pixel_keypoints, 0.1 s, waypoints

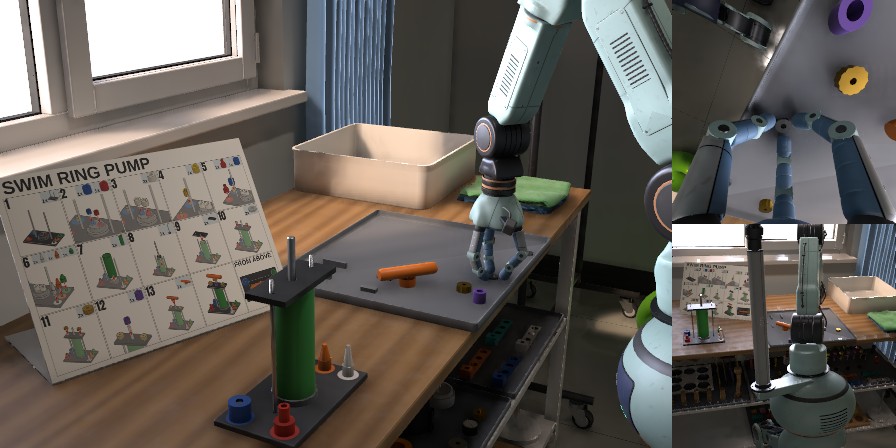R 287 85 1443, 0 95 32, -89 -14 43, 24, tips 0 -20 146, 17 10 146, -17 10 146. Base. Camera 565, 0 -95 -32

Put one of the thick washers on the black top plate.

R659478501664573502645568500t500504500i496498501m503498501 B500500500
